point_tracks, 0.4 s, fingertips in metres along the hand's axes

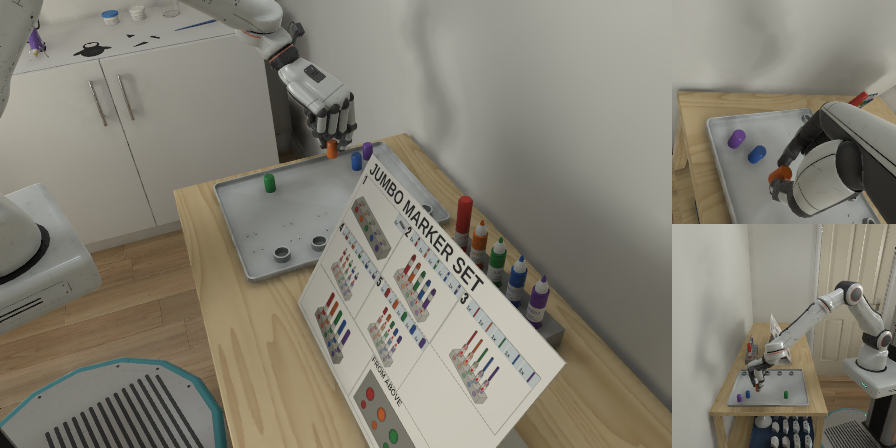R -11 -181 1207, 6 77 63, 87 27 -41, 4, tips 20 52 176, 22 91 177, 9 64 90, -14 60 80, -31 59 73. Base. Camera 715, -6 -77 -64
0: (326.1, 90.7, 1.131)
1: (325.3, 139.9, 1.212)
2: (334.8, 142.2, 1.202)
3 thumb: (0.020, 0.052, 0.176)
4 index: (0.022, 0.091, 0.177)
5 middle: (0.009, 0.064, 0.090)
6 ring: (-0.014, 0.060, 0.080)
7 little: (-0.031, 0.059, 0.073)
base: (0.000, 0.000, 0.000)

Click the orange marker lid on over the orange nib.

0: (328.9, 48.3, 1.055)
1: (328.8, 104.0, 1.135)
2: (337.3, 105.7, 1.127)
3 thumb: (0.021, 0.070, 0.170)
4 index: (0.025, 0.071, 0.171)
5 middle: (0.009, 0.064, 0.089)
7 little: (-0.031, 0.059, 0.072)
